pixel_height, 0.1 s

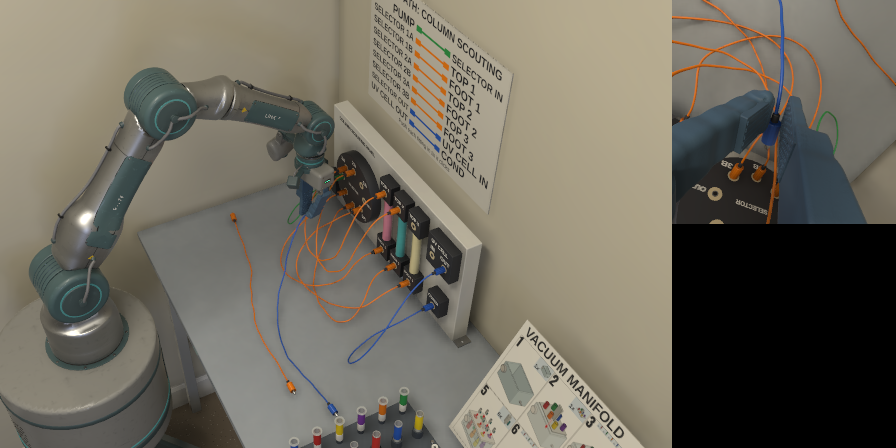R -67 1272 1400, -7 100 -3, -69 -3 72, 11. Base. Camera 1451, 0 69 73, 100 0 0

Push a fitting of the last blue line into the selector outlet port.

R320207171501518495495 B500500500
